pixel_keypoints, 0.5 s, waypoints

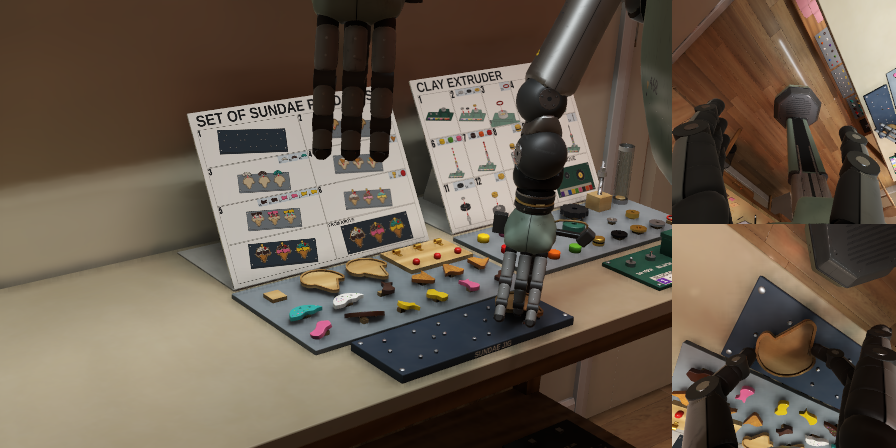R 290 113 1748, -6 93 36, -27 33 -90, 63, tips 0 -42 145, 23 95 136, 0 39 146, -23 95 136. L 15 -93 965, -3 93 36, 4 -35 93, 126, tips 0 76 145, 23 -74 147, 0 -74 147, -23 -74 147. Base. Camera 765, 4 -93 -36

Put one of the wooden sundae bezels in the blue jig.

R688506507682599503676626511t500501500i500503497m500498500r500503497 L522136500518307500514374500 B500500500
